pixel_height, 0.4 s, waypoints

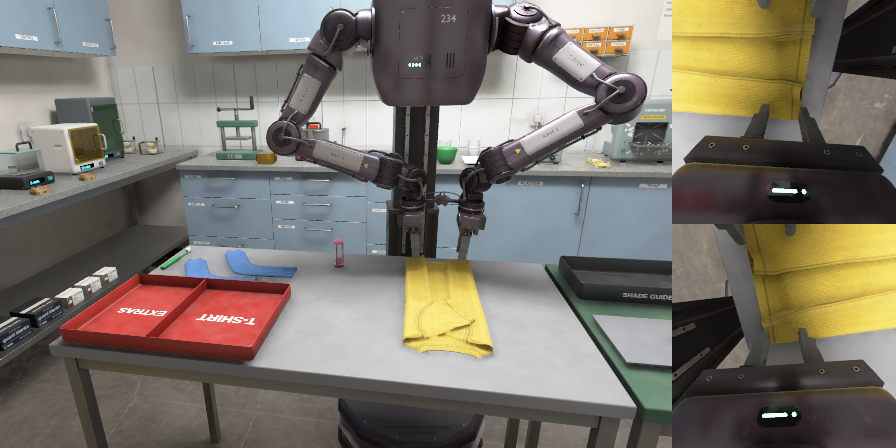R 220 454 1108, 10 99 -2, -23 0 -97, 41. L 343 456 1089, -10 99 2, 19 0 98, 42. Base. Camera 509, -1 32 95, 100 2 0

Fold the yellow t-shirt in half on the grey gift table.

R416249052500496500500 L460251052500501500500 B500500500
